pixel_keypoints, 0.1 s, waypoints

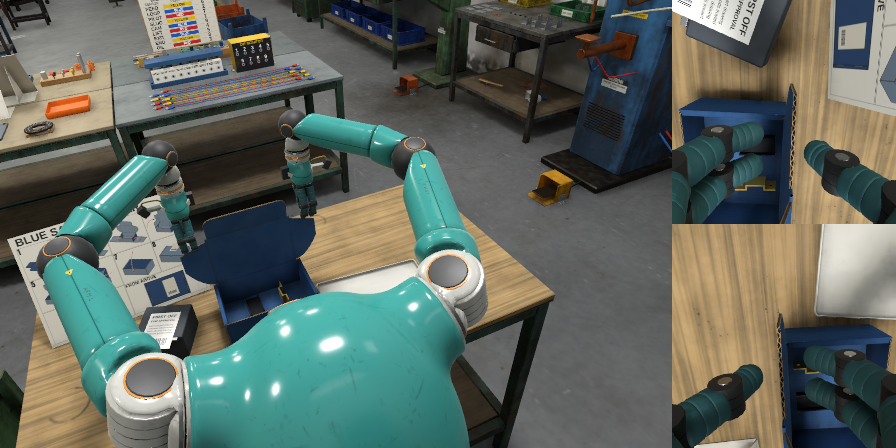R -83 -42 1208, 6 80 59, 38 53 -76, 26, tips 0 -22 146, 12 21 147, -12 21 146. L -361 45 1125, 7 80 59, -38 -53 76, 26, tips 0 22 146, 12 -21 147, -12 -21 146. Base. Camera 1739, -7 -80 -59

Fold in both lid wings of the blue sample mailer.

R463428518466480514470491520t500505500i500495500m500496500 L340478520352531515354543523t500494500i500505500m500505500 B500500500
